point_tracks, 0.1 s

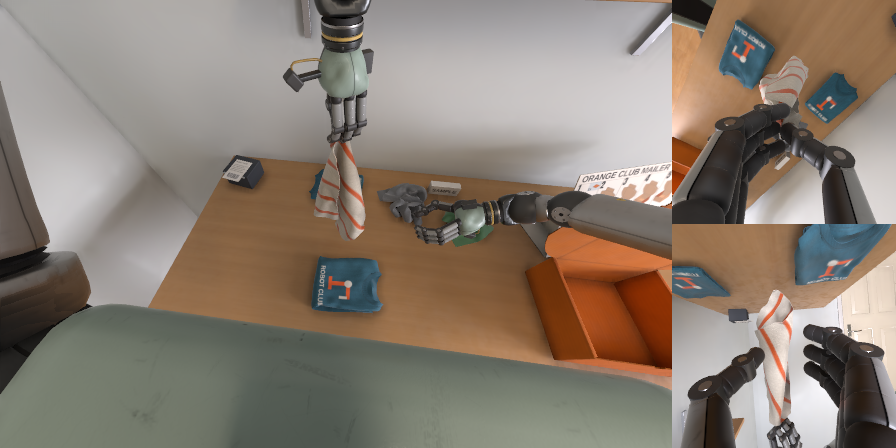R 237 -4 622, -90 15 42, -12 83 -54, 41, tips 0 -30 145, 23 29 147, 0 29 147, -23 29 147. L 9 -187 454, 0 54 84, -42 -77 49, 0, tips 0 5 143, 23 -3 145, 0 -11 147, -23 -4 145. Base. Head 7 57. Camera 1566, 0 -54 -84
0: (470.1, 214.6, 0.571)
1: (419.5, 212.8, 0.639)
2: (421.5, 231.1, 0.605)
3: (0.000, -0.030, 0.145)
4: (0.023, 0.029, 0.147)
5: (0.000, 0.029, 0.147)
6: (-0.023, 0.029, 0.147)
10: (340.6, 63.4, 0.353)
11: (337.3, 128.0, 0.459)
12: (341.5, 133.6, 0.449)
13: (0.000, 0.005, 0.143)
14: (0.023, -0.003, 0.145)
15: (0.000, -0.011, 0.147)
16: (-0.023, -0.004, 0.145)
base: (0.000, 0.000, 0.000)
head: (0.129, 0.999)

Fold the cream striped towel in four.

0: (470.1, 214.5, 0.572)
1: (419.5, 212.7, 0.639)
2: (421.5, 231.0, 0.606)
5: (0.000, 0.028, 0.147)
10: (339.7, 63.6, 0.354)
11: (336.5, 128.2, 0.460)
12: (341.9, 133.5, 0.450)
13: (0.000, 0.000, 0.140)
15: (0.000, -0.003, 0.144)
head: (0.130, 0.998)
